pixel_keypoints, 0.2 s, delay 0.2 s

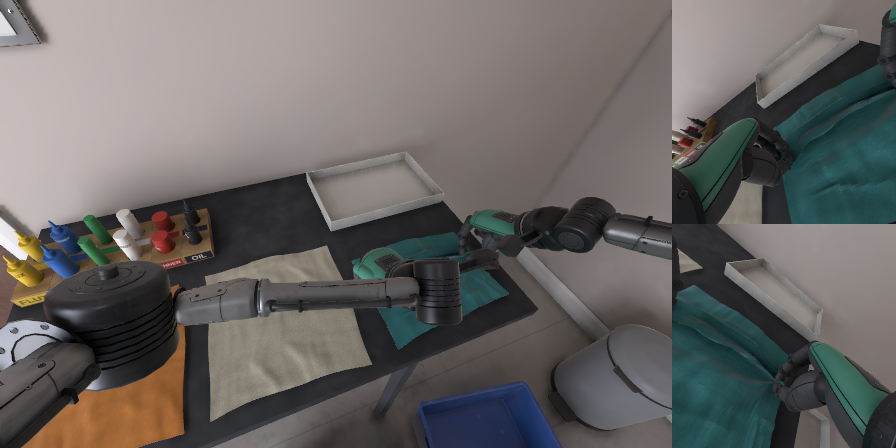R 272 59 620, -8 66 75, -40 -71 58, 0, tips 19 40 123, 22 54 124, 7 50 120, -10 42 60, -22 40 55. L 87 120 559, 1 63 77, 40 71 -58, 0, tips 17 -46 121, 22 -54 124, 5 -40 109, -10 -40 66, -21 -39 60. Base. Head -9 41. Camera 511, 2 -68 -74

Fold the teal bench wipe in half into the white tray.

R658482501636550495626532507t495492501i499507500m501510504r500500500l500500500 L555541500549602500543588500t502488495i499509495m500502497r500500500l500500500 B500500500 E499500
